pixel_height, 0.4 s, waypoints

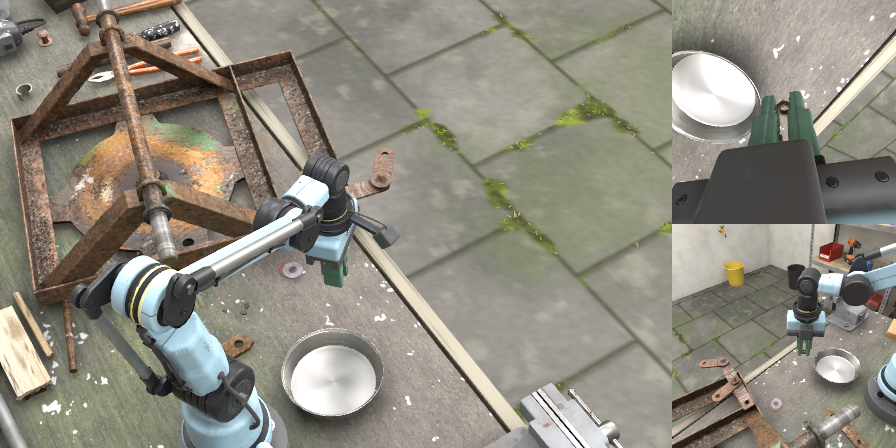R -66 1173 896, 1 100 0, 30 -1 95, 12. Camera 1299, -4 76 64, 100 6 0

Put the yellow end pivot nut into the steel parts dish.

R319330099500560501488
